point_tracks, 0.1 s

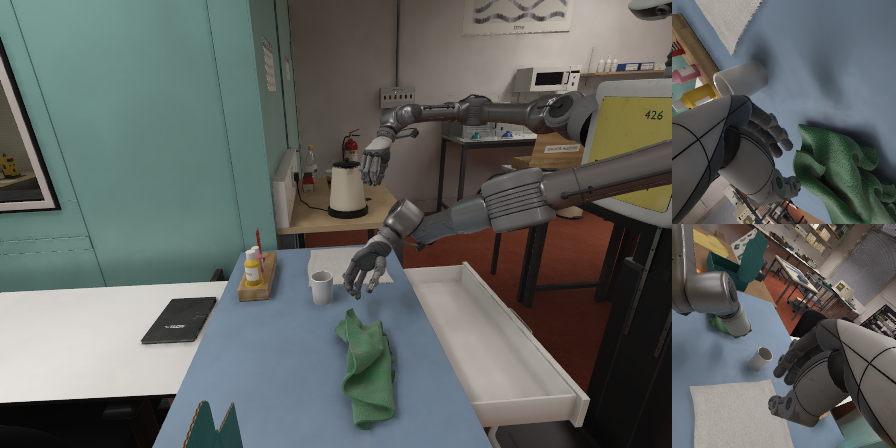R 132 -142 1115, -7 97 23, -61 14 -78, 23, tips 15 32 134, 25 70 135, 6 70 135, -11 70 131. L 70 171 867, -27 72 -64, 66 -34 -67, 33, tips 15 -26 134, 25 -75 135, 6 -76 135, -11 -76 131. Base. Camera 1381, -4 -93 -36
0: (378.8, 142.6, 1.088)
1: (378.5, 179.7, 1.132)
2: (371.8, 180.2, 1.099)
3: (0.015, 0.032, 0.134)
4: (0.025, 0.070, 0.135)
5: (0.006, 0.070, 0.135)
6: (-0.011, 0.070, 0.131)
10: (371.8, 253.3, 0.944)
11: (369.8, 287.4, 0.850)
12: (355.0, 291.8, 0.885)
13: (0.015, -0.026, 0.134)
14: (0.025, -0.075, 0.135)
15: (0.006, -0.076, 0.135)
16: (-0.011, -0.076, 0.131)
base: (0.000, 0.000, 0.000)

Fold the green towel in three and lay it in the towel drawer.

0: (379.1, 142.8, 1.087)
1: (378.8, 179.9, 1.131)
2: (372.2, 180.4, 1.099)
5: (0.007, 0.071, 0.136)
6: (-0.011, 0.071, 0.131)
10: (369.0, 258.7, 0.972)
11: (365.1, 290.0, 0.873)
12: (351.1, 294.7, 0.908)
13: (0.014, -0.026, 0.134)
14: (0.025, -0.076, 0.135)
16: (-0.011, -0.076, 0.132)
